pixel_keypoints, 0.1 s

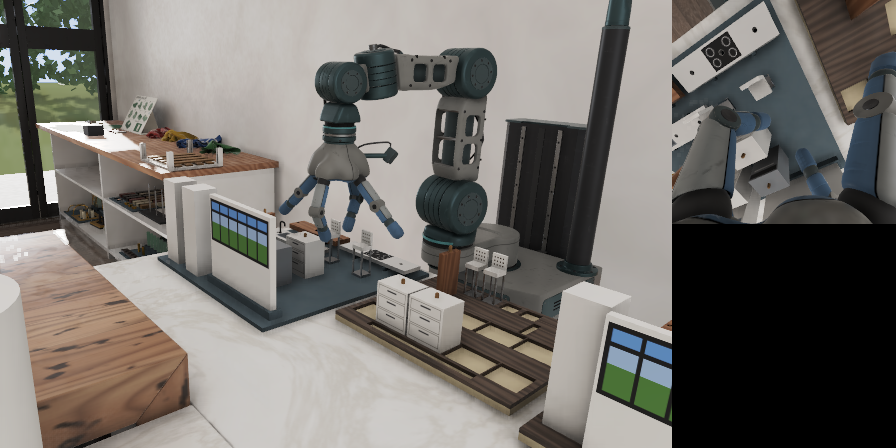R 2 7 1000, -2 96 28, -56 22 -80, 53, tips 0 -36 158, 124 0 138, 0 36 158, -124 0 138. Base. Camera 404, 3 -96 -28

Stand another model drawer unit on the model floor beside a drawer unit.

R490410518502498515473510519t500500500i500500500m500500500r501500500 B500500500
